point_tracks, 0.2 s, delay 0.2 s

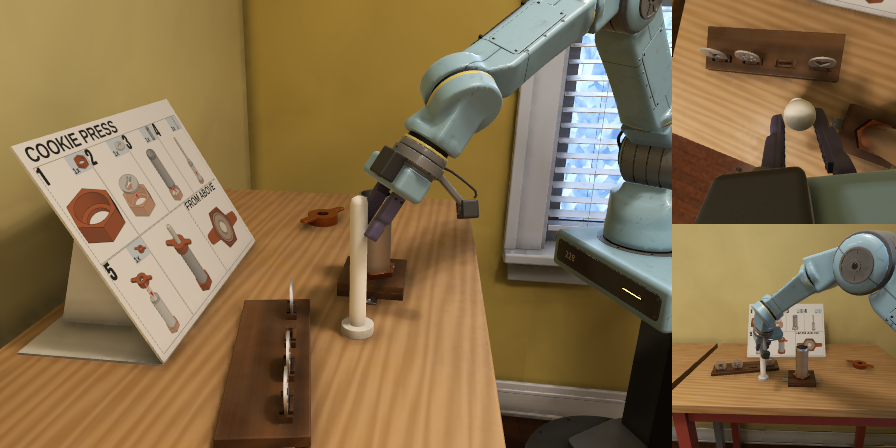R 46 6 729, -54 84 10, -34 -32 88, 28. Base. Camera 1256, 0 -95 -33
0: (425.8, 145.9, 0.717)
1: (380.1, 234.4, 0.707)
2: (364.7, 221.7, 0.750)
base: (0.000, 0.000, 0.000)

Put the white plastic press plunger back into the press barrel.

0: (416.9, 146.0, 0.720)
1: (370.8, 233.9, 0.709)
2: (356.0, 221.4, 0.752)
